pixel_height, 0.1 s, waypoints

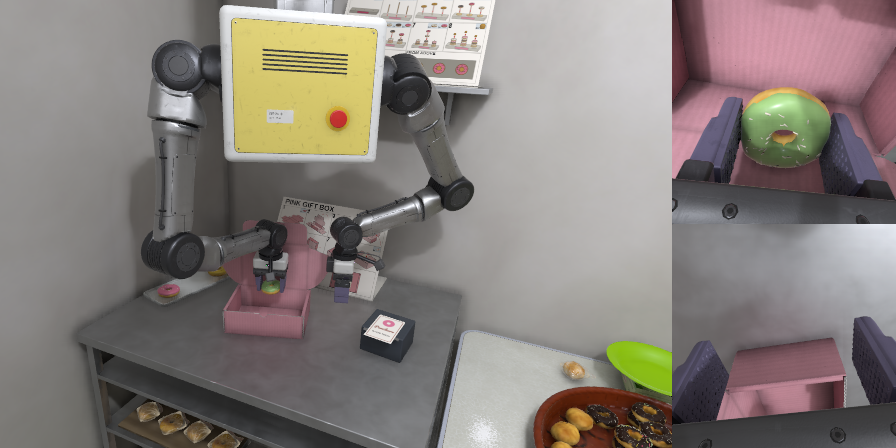R 49 582 1069, 0 100 0, -6 0 -100, 94. L -162 614 1132, 0 99 10, -100 -1 6, 58. Base. Camera 722, 2 34 94, 100 -5 0

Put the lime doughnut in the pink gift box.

R341288139500502500500 L270298062500499500499 B500500500
